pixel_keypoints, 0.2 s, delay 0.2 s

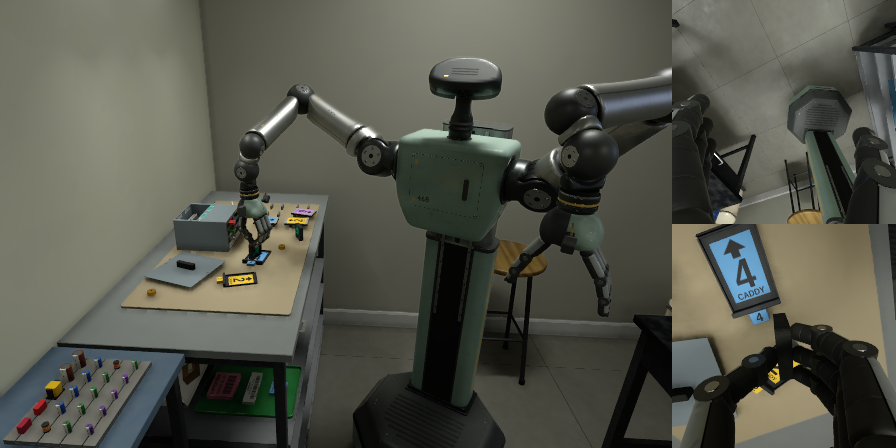R -263 52 1428, 4 93 36, 92 10 -37, 10, tips 0 -13 145, 23 14 146, 0 14 146, -23 14 147. L 382 110 762, -2 92 39, -83 -23 50, 126, tips 0 76 145, 23 -74 147, 0 -74 147, -23 -74 147. Base. Camera 718, 2 -92 -39

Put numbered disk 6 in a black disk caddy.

R436484508438535507443535509t500510496i500494498m500494498r500495498 L733498500 B500500500
